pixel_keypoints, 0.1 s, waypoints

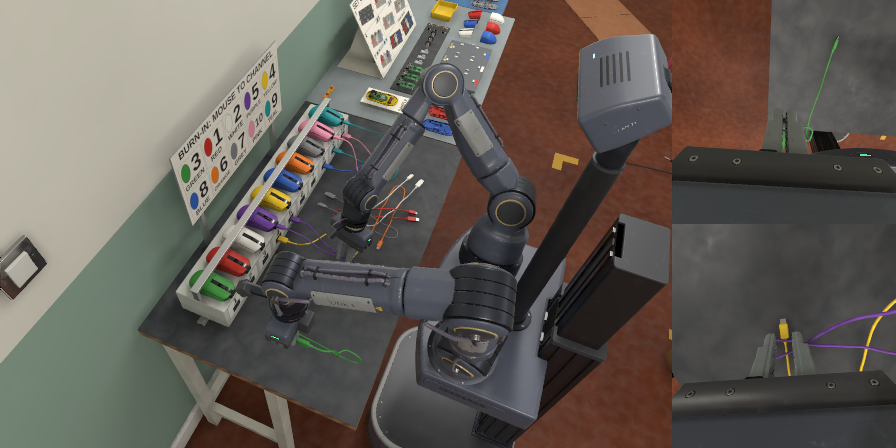R 23 90 1366, -16 73 66, -77 -51 38, 18. L -88 227 1012, -3 61 79, 40 -72 57, 3. Base. Camera 1187, 2 -61 -79

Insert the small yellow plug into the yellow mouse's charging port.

R513515520510566520501556517 L453624500457661498454672502 B500500500
